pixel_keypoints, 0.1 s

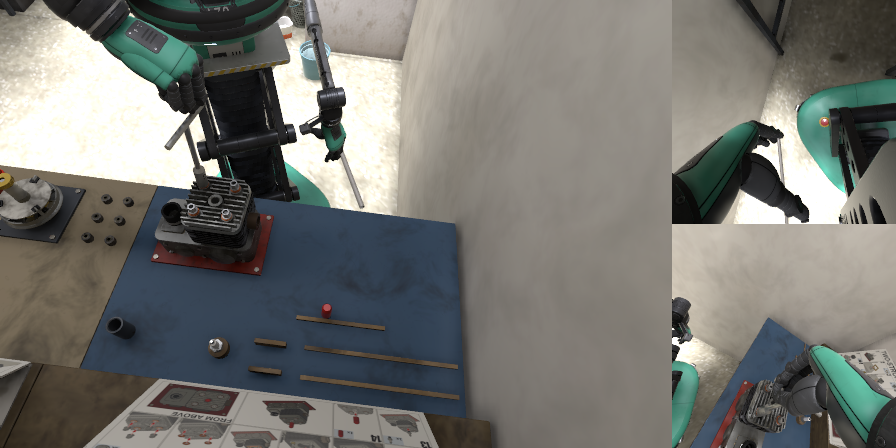R -225 -184 560, -6 48 87, 98 21 -4, 0, tips 15 38 125, 23 45 123, 5 40 120, -10 42 59, -22 41 54. L -57 -253 1150, -48 -7 87, -57 -73 -37, 96, tips 15 12 123, 21 -106 124, 4 -106 125, -13 -107 122, -28 -104 102. Base. Camera 1522, 6 -48 -87

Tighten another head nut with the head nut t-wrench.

R332218507351323507366328507t500505498i501504502m500510505r500500501l500500500 L500373500470357500492402500 B500500500
